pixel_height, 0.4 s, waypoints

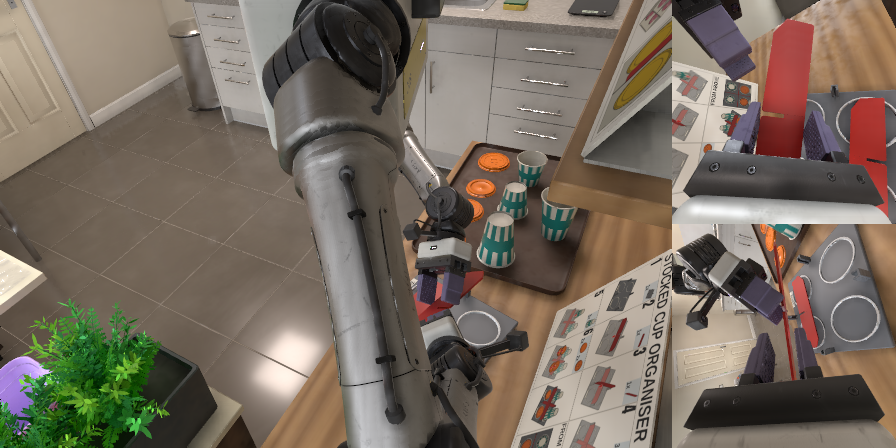R 102 682 503, 8 49 87, 36 80 -48, 28. L 108 716 599, -25 50 -83, -60 59 54, 54. Base. Camera 896, -7 65 75, 99 11 0

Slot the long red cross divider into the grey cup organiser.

R435320187501499500500 L437295180500500500496 B500500500
